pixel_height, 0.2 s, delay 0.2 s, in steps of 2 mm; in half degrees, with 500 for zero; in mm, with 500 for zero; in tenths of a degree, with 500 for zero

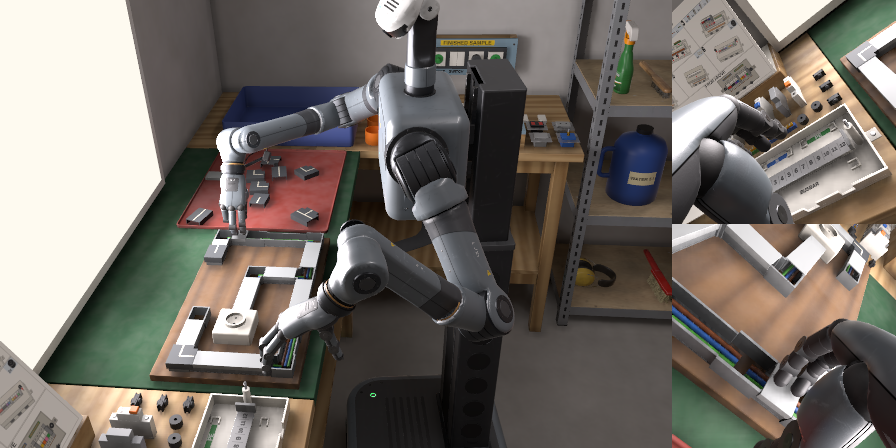R -292 979 1544, -1 99 11, -6 11 -99, 49, tips 17 12 123, 26 77 124, 6 79 124, -13 40 67. L -85 815 856, 0 100 0, 100 0 0, 96, tips 17 13 122, 29 -106 123, 6 -107 125, -18 -107 121. Base. Camera 1839, -2 54 84, 100 4 0

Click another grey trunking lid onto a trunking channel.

R241219434503500499507t500500500i501510502m500504502r500500499 L301354512500500500500 B500500500
